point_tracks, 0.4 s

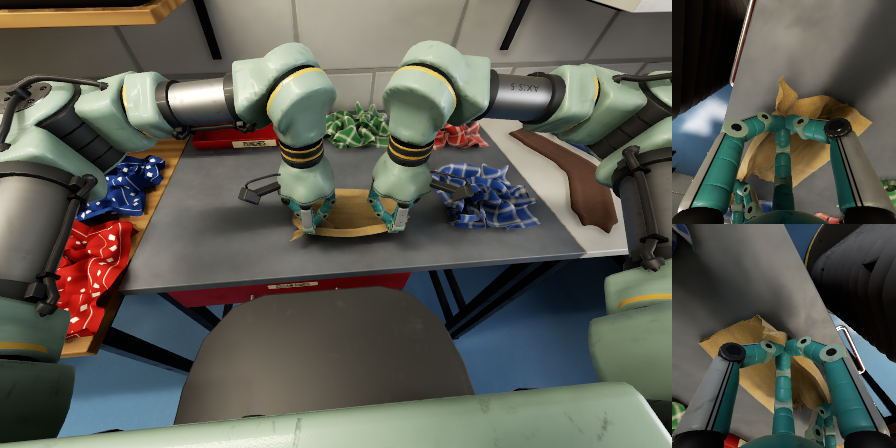R 104 -6 475, 1 62 78, -86 40 -31, 0, tips 0 -8 143, 6 5 142, -4 1 141. L -47 -4 474, 0 62 78, -88 -38 30, 0, tips 0 9 143, 6 -3 142, -4 -4 141. Base. Head -5 51. Camera 1207, 0 -62 -78
0: (402.6, 169.5, 0.381)
1: (393.8, 217.5, 0.478)
2: (385.4, 221.7, 0.471)
3: (0.000, -0.008, 0.143)
4: (0.006, 0.005, 0.142)
5: (-0.004, 0.001, 0.141)
10: (304.0, 171.2, 0.380)
11: (305.8, 219.0, 0.477)
12: (314.7, 222.9, 0.471)
13: (0.000, 0.009, 0.143)
14: (0.006, -0.003, 0.142)
15: (-0.004, -0.004, 0.141)
base: (0.000, 0.000, 0.000)
head: (-0.082, 0.897)

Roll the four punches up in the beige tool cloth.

0: (402.4, 147.8, 0.383)
1: (397.7, 198.1, 0.483)
2: (381.1, 205.9, 0.470)
3: (0.000, 0.011, 0.130)
4: (-0.019, -0.011, 0.121)
5: (0.018, -0.010, 0.122)
10: (303.9, 149.5, 0.382)
11: (302.0, 199.9, 0.481)
12: (318.3, 206.8, 0.470)
13: (0.000, -0.010, 0.130)
14: (-0.017, 0.010, 0.123)
15: (0.018, 0.010, 0.122)
